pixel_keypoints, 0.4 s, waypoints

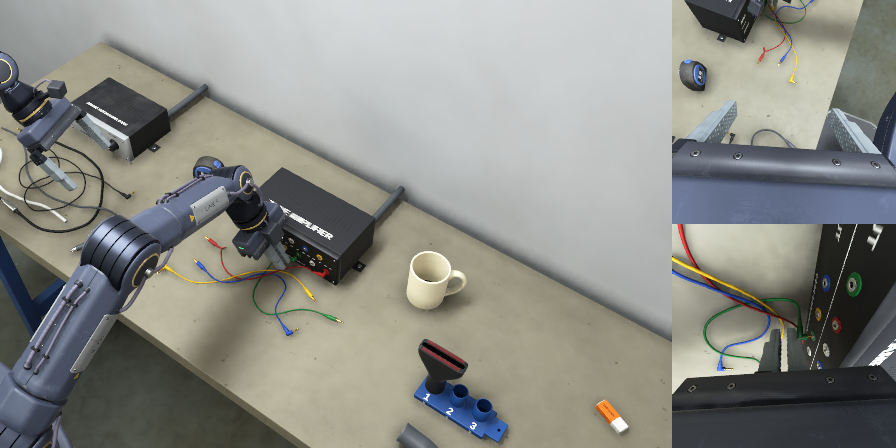R -112 76 1500, 38 66 65, 51 -73 45, 7. L -473 -116 1390, 55 68 49, -32 71 -62, 110. Camera 1233, 3 -65 -76

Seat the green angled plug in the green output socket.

R424496503447560504452549502 L205337500233442500269375500
